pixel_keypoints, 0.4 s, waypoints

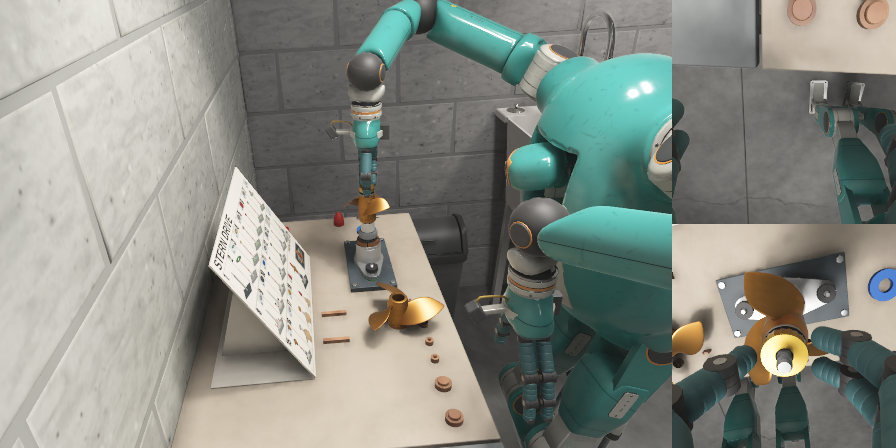R 66 -83 1091, 4 88 47, 9 -47 88, 36, tips 0 -27 145, 12 26 147, -12 27 146. L 260 209 735, 6 88 48, -5 -47 88, 126, tips 0 75 145, 12 -74 147, -12 -74 147. Base. Camera 1453, -5 -88 -47

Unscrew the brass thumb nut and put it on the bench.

R529359500531446505530434495t500506501i500492500m500493500 L690616500 B500500500
